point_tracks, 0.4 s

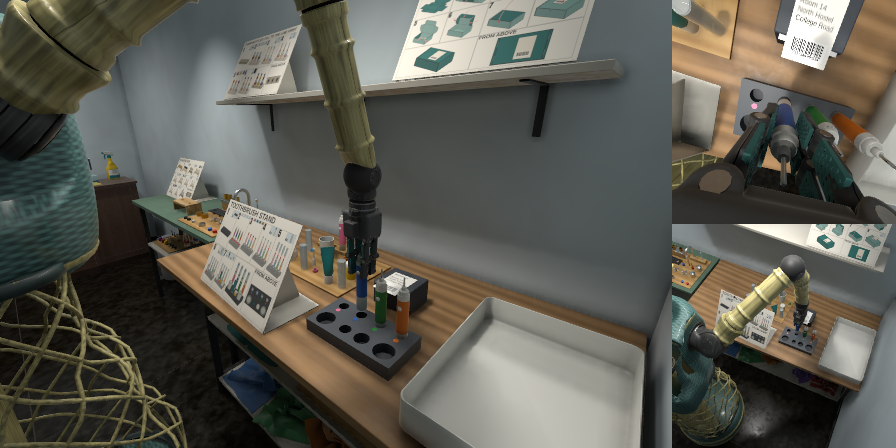R 65 107 791, 2 94 33, 71 22 -67, 25. Base. Camera 1335, -2 -95 -32
0: (361.2, 220.4, 0.751)
1: (354.2, 263.1, 0.806)
2: (367.9, 268.6, 0.775)
base: (0.000, 0.000, 0.000)

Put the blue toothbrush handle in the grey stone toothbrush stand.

0: (360.9, 228.7, 0.758)
1: (357.6, 271.9, 0.805)
2: (363.8, 274.5, 0.791)
